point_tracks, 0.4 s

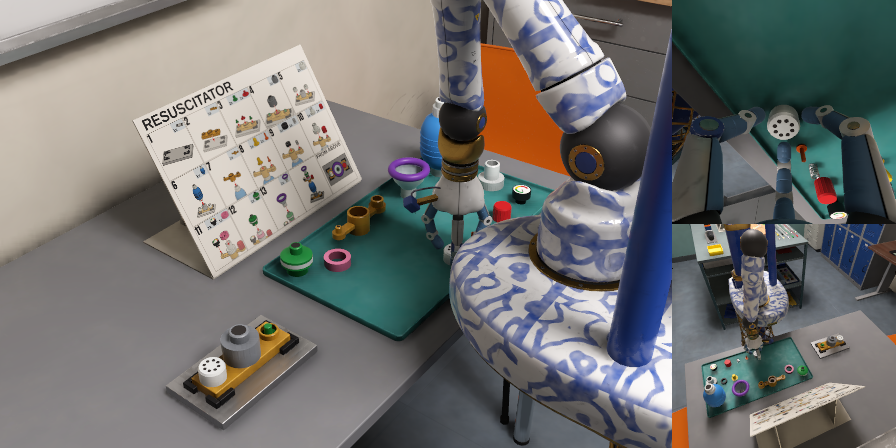R 209 41 1385, 4 83 55, 12 -55 82, 49, tips 0 -33 146, 28 16 147, -28 17 146. Base. Camera 833, -3 -83 -55
0: (457.7, 187.6, 1.319)
1: (454.6, 258.0, 1.357)
2: (454.3, 235.2, 1.414)
3: (0.000, -0.033, 0.146)
4: (0.028, 0.016, 0.147)
5: (-0.028, 0.017, 0.146)
base: (0.000, 0.000, 0.000)

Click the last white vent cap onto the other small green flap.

0: (457.6, 190.2, 1.321)
1: (454.4, 258.2, 1.364)
2: (454.1, 239.6, 1.411)
3: (0.000, -0.026, 0.146)
4: (0.021, 0.012, 0.147)
5: (-0.022, 0.012, 0.146)
